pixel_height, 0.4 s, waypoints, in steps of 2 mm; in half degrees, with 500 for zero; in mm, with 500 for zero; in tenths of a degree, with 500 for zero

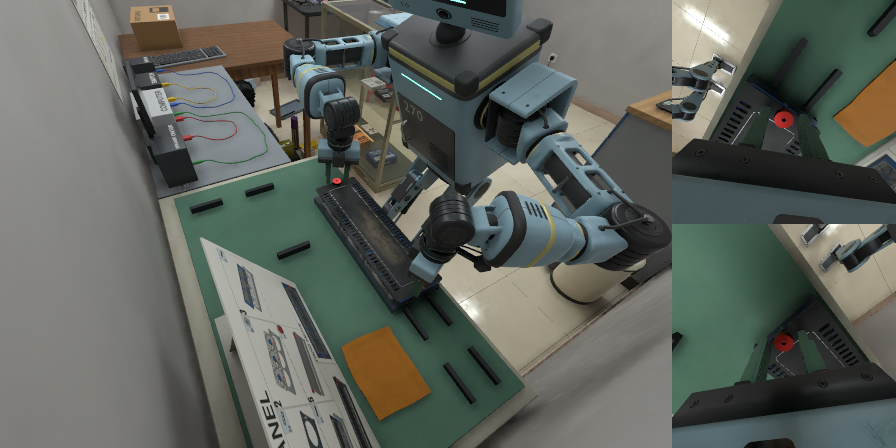R 33 585 698, 0 100 0, 100 0 -2, 39. L 219 587 355, 1 100 0, -62 0 -78, 39. Base. Camera 1515, 4 75 67, 100 -5 0

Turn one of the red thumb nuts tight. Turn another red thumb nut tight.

R336178465500480500500 L420282464500480500500
